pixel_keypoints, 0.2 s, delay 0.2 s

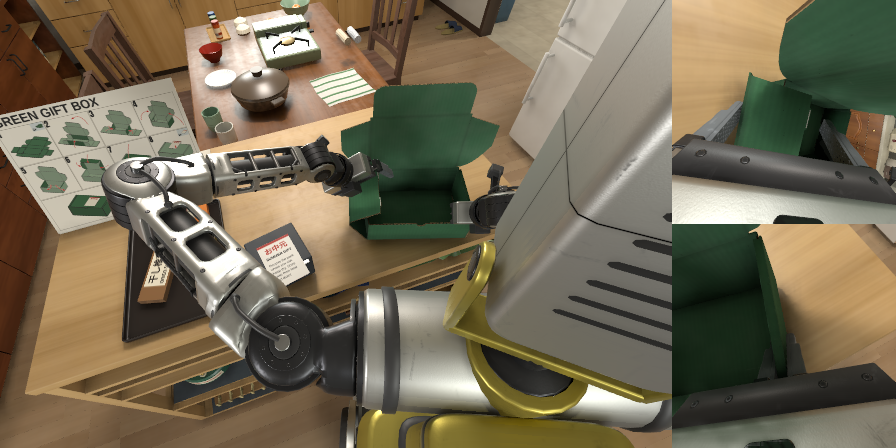R 313 -23 767, 5 1 100, 100 -2 -5, 9. L 78 -100 767, 56 8 82, 79 -35 -50, 107. Base. Camera 662, -5 -58 -81

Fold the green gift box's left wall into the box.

R646482501621484501630484501 L511429517552433528520455504 B500500500
